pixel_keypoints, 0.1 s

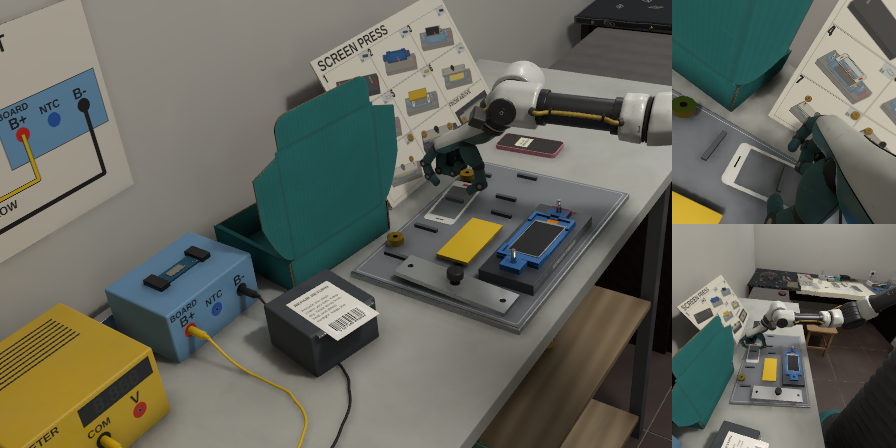R 206 -61 1425, 2 91 42, -80 -24 56, 35, tips 15 12 111, 15 81 112, 7 43 74, -10 40 66, -21 39 60. Base. Camera 771, -12 -84 -53

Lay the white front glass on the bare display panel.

R617352501630454500600443502t500501500i500500500m500500500r500500499l500500500 B500500500
